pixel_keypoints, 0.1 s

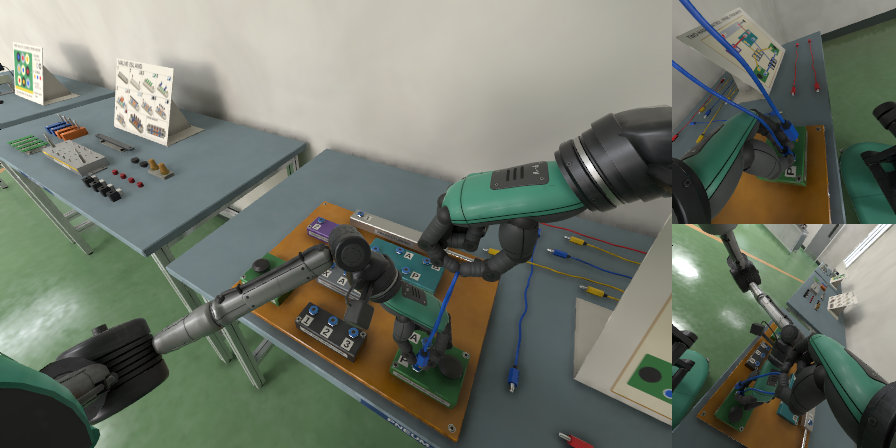R 130 51 313, -2 74 67, -90 -31 31, 0, tips 18 39 107, 19 52 108, 6 45 63, -10 43 56, -22 42 51. L 133 211 453, 7 89 44, -99 1 14, 4, tips 15 -36 124, 24 -54 125, 6 -57 125, -10 -43 56, -22 -42 51. Base. Head 18 36. Camera 1336, -3 -75 -66

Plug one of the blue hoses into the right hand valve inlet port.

R662429502t501508495i501494496m500500500r500500500l501500500 L585616520575702516587703518t500484495i498507497m500509495r500501500l500500500 B500500500
